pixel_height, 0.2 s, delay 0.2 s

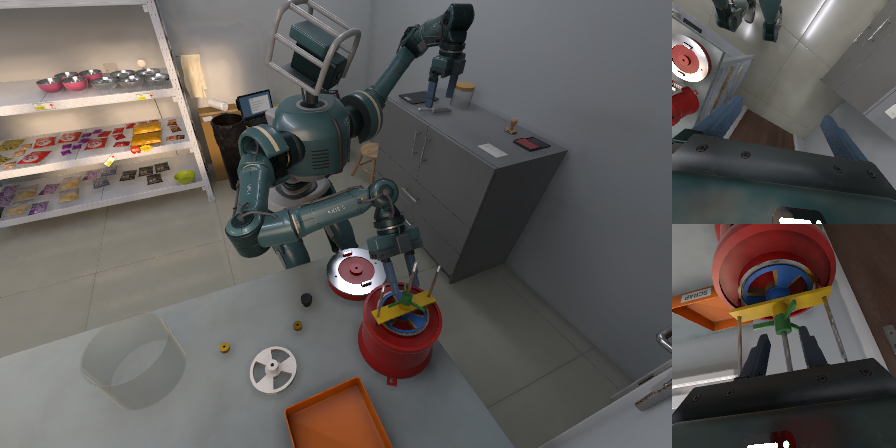R 161 553 426, 26 75 -61, 92 0 40, 41. L 325 335 972, 0 100 0, 70 0 72, 110. Base. Camera 775, 1 66 75, 100 -1 0

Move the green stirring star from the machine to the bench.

R406294207499499500500 L439097441 B500500500
